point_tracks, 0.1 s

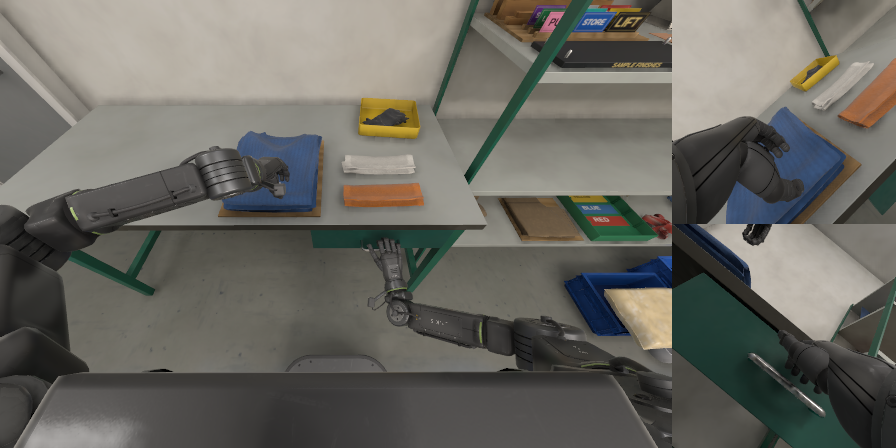R 141 85 730, -13 -41 90, -7 -90 -42, 0, tips 54 80 67, 19 67 88, 4 70 93, -11 66 89, -27 57 76. L -133 -93 557, 12 41 90, -14 91 -40, 38, tips 13 -14 104, 18 -64 105, 3 -65 105, -11 -65 102, -23 -67 92. Base. Head 0 54. Camera 684, 0 -58 -82
0: (391.4, 271.3, 0.622)
1: (378.3, 251.6, 0.734)
2: (378.4, 246.4, 0.726)
3: (0.054, 0.080, 0.067)
4: (0.019, 0.067, 0.088)
5: (0.004, 0.070, 0.093)
6: (-0.011, 0.066, 0.089)
7: (-0.027, 0.057, 0.076)
10: (261.6, 151.6, 0.448)
11: (278.7, 195.4, 0.545)
12: (284.2, 175.8, 0.568)
13: (0.013, -0.014, 0.104)
14: (0.018, -0.064, 0.105)
15: (0.003, -0.065, 0.105)
16: (-0.011, -0.065, 0.102)
17: (-0.023, -0.067, 0.092)
base: (0.000, 0.000, 0.000)
head: (-0.002, 0.951)

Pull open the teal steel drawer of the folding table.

0: (391.4, 271.2, 0.623)
1: (378.4, 251.6, 0.735)
2: (378.5, 246.2, 0.727)
3: (0.053, 0.081, 0.066)
4: (0.019, 0.068, 0.089)
6: (-0.011, 0.065, 0.089)
10: (261.6, 151.7, 0.448)
11: (278.7, 195.5, 0.545)
12: (284.2, 175.8, 0.568)
17: (-0.023, -0.066, 0.092)
